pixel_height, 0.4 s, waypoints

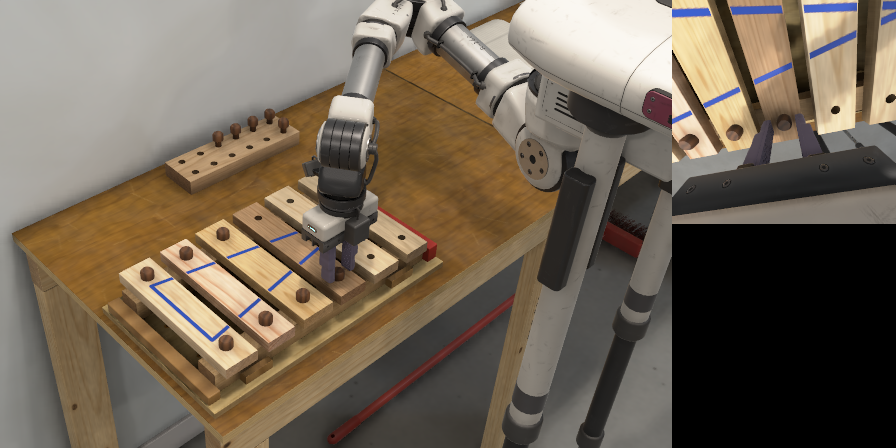R 40 905 1020, 1 100 0, 72 -1 70, 31. Base. Camera 994, 3 63 78, 100 -4 0

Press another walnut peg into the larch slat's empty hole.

R328227140500500500500 B500500500
